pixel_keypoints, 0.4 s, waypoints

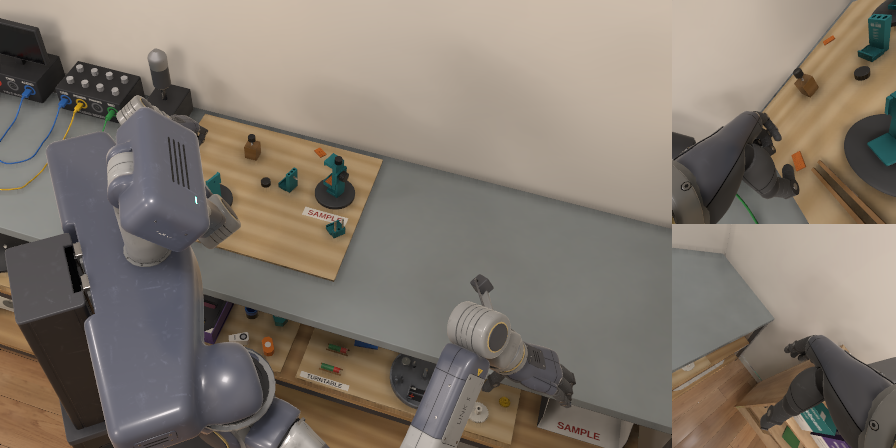R 306 263 1246, -3 62 78, 100 -2 5, 96, tips 15 -12 123, 21 106 124, 4 106 125, -13 107 122, -28 104 102. L -364 -174 1903, -3 62 79, -61 61 -50, 25, tips 17 -19 106, 16 -74 107, 6 -44 74, -10 -40 66, -22 -39 60. Base. Camera 2255, 3 -63 -78

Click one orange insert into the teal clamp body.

R703684500 L348349509349407509359395507t500500500i500500500m500500500r500500500l501500499 B500500500
